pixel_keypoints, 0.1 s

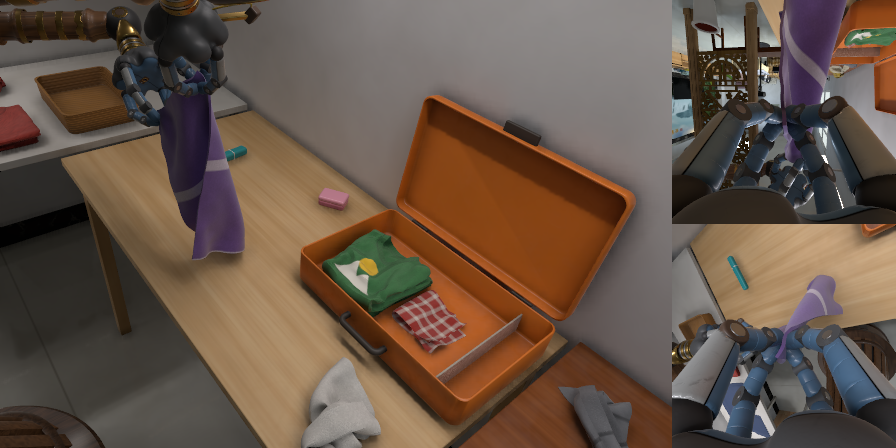R -253 -258 955, -8 44 89, -52 75 -42, 6, tips 0 -14 175, 10 3 173, -1 12 175, -10 -5 173. L -380 -230 1120, 42 84 -35, 40 18 90, 5, tips 0 13 175, 11 -1 174, 2 -12 175, -11 4 174. Base. Camera 850, 8 -79 -61

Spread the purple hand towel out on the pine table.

R353219497366290496358299499t500515491i479497485m501477484r521505485 L304266489324334494319329499t500487491i479501485m498523484r520496486 B500500500
